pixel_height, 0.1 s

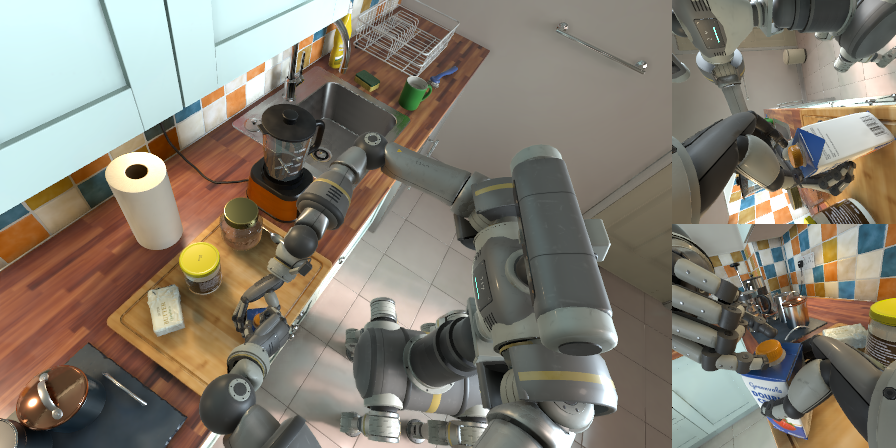R -6 723 218, 16 57 -80, -98 0 -19, 49, tips 13 7 105, 18 68 105, 3 68 105, -10 68 102, -23 64 92. L -3 661 218, -34 63 69, -90 0 -44, 22, tips 13 -16 105, 13 -63 105, 5 -37 62, -8 -34 56, -18 -33 50. Camera 820, 17 81 56, 98 -21 0

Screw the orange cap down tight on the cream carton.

R258329096500500500485t498521497i500490499m500494500r499497499l500500500 L261320153507493504502t500501500i500498500m499500500r500501500l500500501
